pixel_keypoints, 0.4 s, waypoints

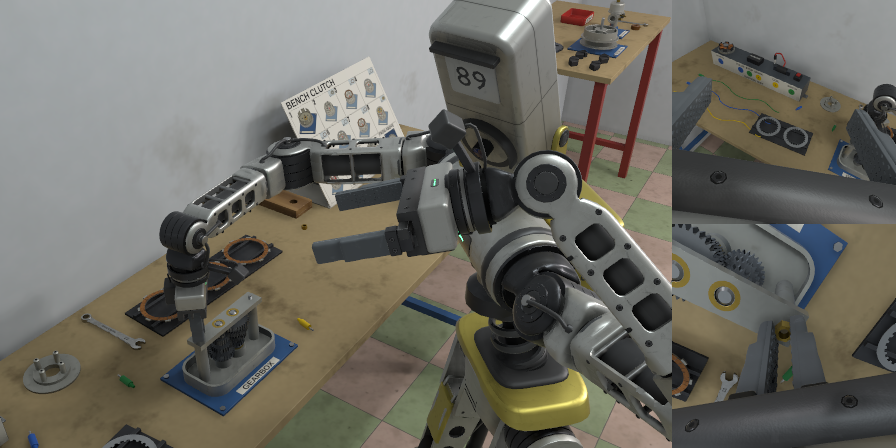R -244 190 1238, 1 84 54, 14 53 -83, 12. L 2 0 718, -94 17 28, 18 -44 88, 110. Base. Camera 956, -1 -84 -54

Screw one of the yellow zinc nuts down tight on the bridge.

R355579501367655495358664507 L616467500 B500500500
